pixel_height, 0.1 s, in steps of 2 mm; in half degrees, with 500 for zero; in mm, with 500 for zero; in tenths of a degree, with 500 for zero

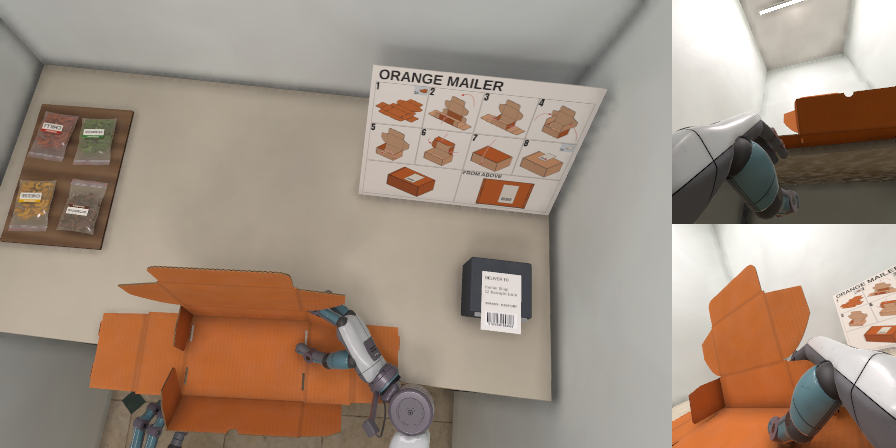R -64 978 98, -88 43 23, 1 -45 89, 65, tips 21 17 153, 30 103 155, 6 103 154. L -342 1103 -69, 38 16 91, 29 91 -29, 56, tips 21 -20 153, 30 -96 155, 6 -96 154. Base. Camera 1895, 0 95 31, 100 0 0

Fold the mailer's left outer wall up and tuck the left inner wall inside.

R303327452503500498514t473486495i500499500m500500500 L176397396499502500501t501499500i500500500m500500501 B500500500
